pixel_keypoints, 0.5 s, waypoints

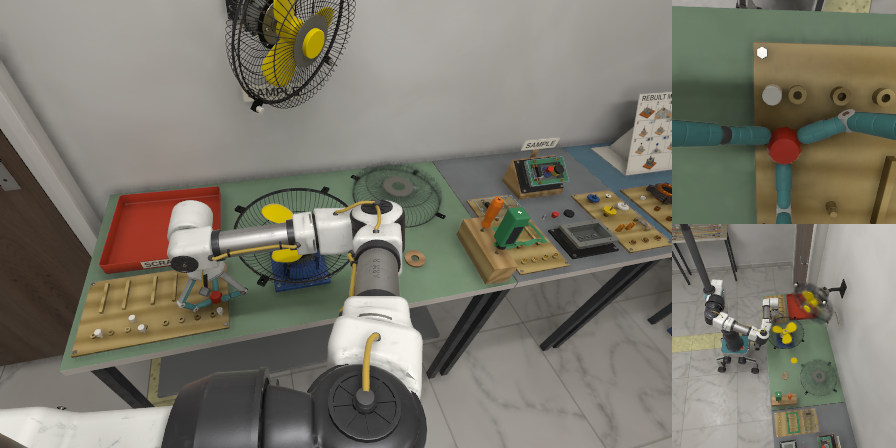R -304 203 907, -6 69 72, -97 -22 13, 28, tips 0 -20 167, 18 10 167, -18 10 167. Base. Camera 1601, 6 -69 -72

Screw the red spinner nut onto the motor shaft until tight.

R372572496387616498377612495t500520487i475486483m525486483 B500499500
